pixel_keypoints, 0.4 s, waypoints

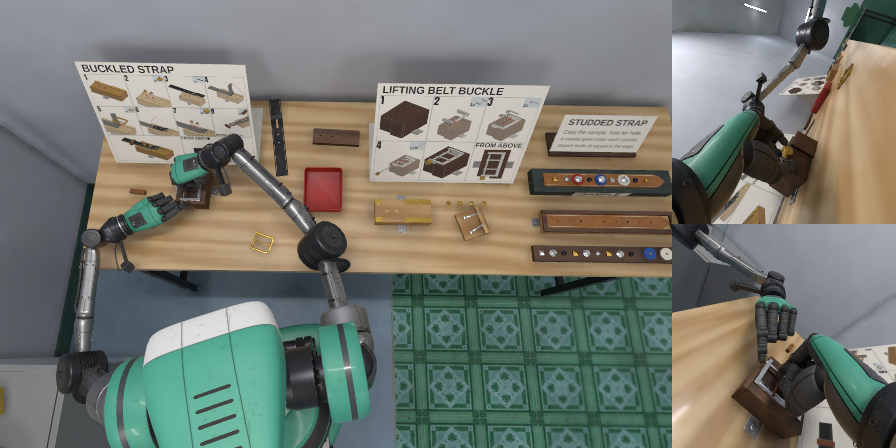R -406 -98 1156, -26 32 91, -95 11 -30, 0, tips 21 44 80, 17 50 125, 6 43 74, -10 40 66, -22 39 60. L -429 -49 1157, 54 -42 73, -74 18 65, 13, tips 15 -27 124, 15 -68 125, 7 -42 70, -10 -40 64, -21 -39 57. Base. Camera 1149, 1 -28 -96

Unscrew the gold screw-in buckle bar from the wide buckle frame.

R349417502356445502349446502t500500500i499503500m500500501r500500500l500499500 L326496476339473490354473506t500500500i500500500m499500503r500500503l500500502 B500500500
